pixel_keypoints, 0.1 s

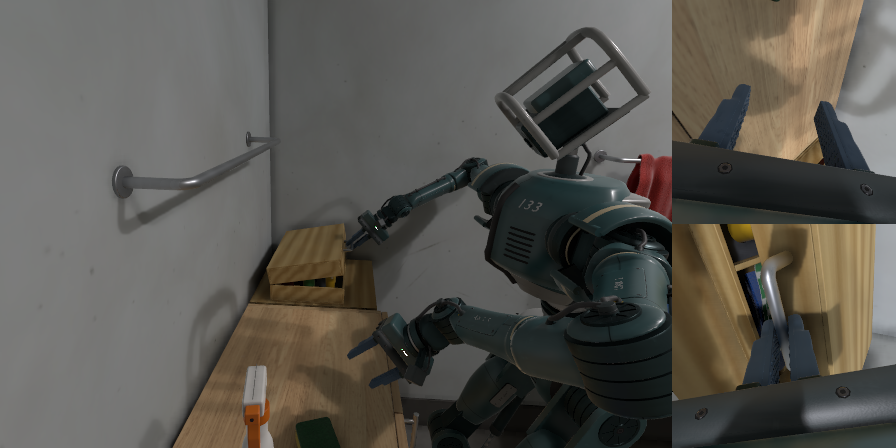R 53 70 1325, -76 62 21, -65 -73 -20, 10. L 56 276 747, -69 55 47, -61 -79 4, 58. Base. Camera 585, 3 -95 -30

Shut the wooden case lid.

R542497501516533501512526502 L576674500 B500500500
